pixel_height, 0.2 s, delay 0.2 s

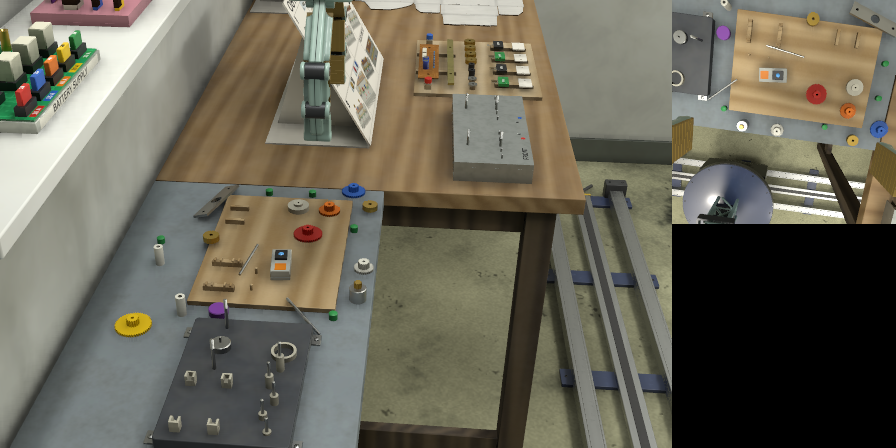R -15 514 1108, 0 100 -2, 10 2 99, 176. Base. Camera 759, 0 53 85, 100 0 0

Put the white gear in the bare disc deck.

R327100237503500500501 B500500500
